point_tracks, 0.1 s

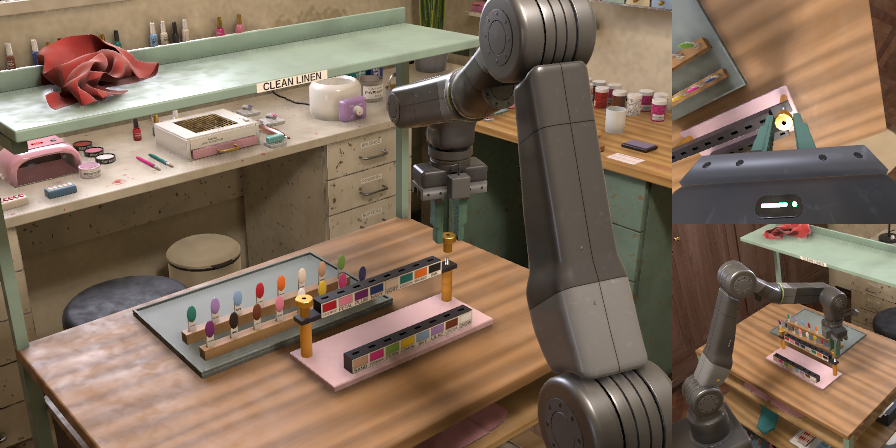R 185 16 1401, 3 92 39, 96 -14 25, 26. Base. Camera 706, -3 -92 -39
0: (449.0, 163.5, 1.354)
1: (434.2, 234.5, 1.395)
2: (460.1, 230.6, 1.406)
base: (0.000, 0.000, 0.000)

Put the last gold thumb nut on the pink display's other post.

0: (449.3, 166.3, 1.355)
1: (436.8, 236.7, 1.398)
2: (457.9, 233.5, 1.407)
